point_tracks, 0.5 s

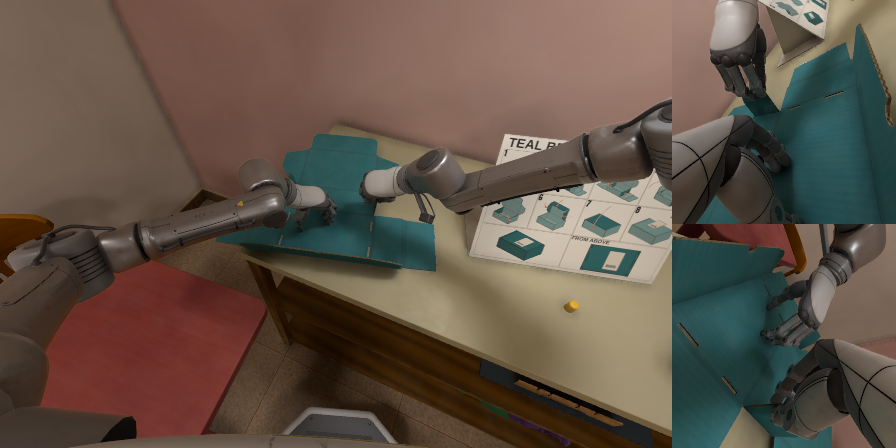R 108 -66 802, 9 15 98, -99 -12 11, 0, tips 17 42 134, 24 57 135, 6 57 135, -11 56 131. L -54 -1 817, 0 56 83, -90 36 -25, 59, tips 12 -8 134, 25 -83 136, 7 -84 135, -11 -84 131. Base. Head 4 52. Camera 664, 0 -61 -79
0: (378.1, 185.5, 0.684)
1: (379.5, 198.4, 0.801)
2: (371.9, 197.5, 0.803)
3: (0.017, 0.042, 0.134)
4: (0.024, 0.057, 0.135)
5: (0.006, 0.057, 0.135)
6: (-0.011, 0.056, 0.131)
10: (312.3, 194.5, 0.717)
11: (301.2, 228.1, 0.807)
12: (328.2, 217.6, 0.827)
13: (0.012, -0.008, 0.134)
14: (0.025, -0.083, 0.136)
15: (0.007, -0.084, 0.135)
16: (-0.011, -0.084, 0.131)
base: (0.000, 0.000, 0.000)
head: (0.070, 0.909)

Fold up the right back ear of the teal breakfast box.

0: (374.5, 217.4, 0.670)
1: (377.5, 214.0, 0.787)
2: (369.8, 213.1, 0.789)
3: (0.021, 0.077, 0.117)
4: (0.021, 0.041, 0.128)
5: (0.005, 0.048, 0.131)
6: (-0.012, 0.050, 0.129)
10: (311.4, 198.9, 0.727)
11: (303.8, 230.8, 0.820)
12: (325.5, 222.0, 0.835)
13: (0.013, -0.017, 0.134)
14: (0.025, -0.080, 0.136)
15: (0.007, -0.082, 0.135)
base: (0.000, 0.000, -0.001)
